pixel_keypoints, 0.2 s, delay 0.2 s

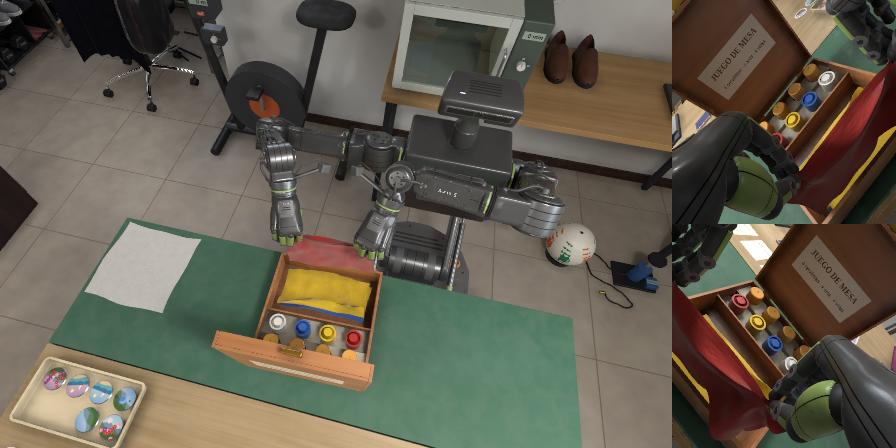R -103 39 1038, -1 54 84, 14 83 -54, 0, tips 15 37 123, 21 48 125, 3 44 124, -12 47 122, -27 49 109. L 72 66 1019, -2 54 84, 53 -71 47, 0, tips 18 -38 122, 22 -50 125, 7 -46 125, -13 -47 121, -28 -49 109. Base. Camera 1864, 1 -54 -84

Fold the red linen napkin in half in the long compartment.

R456488517459521516460531516t503527487i497481490m502493496r500500500l500500500 L529508515528541513524550513t500477490i498515492m497508495r500500500l500500500 B500500500
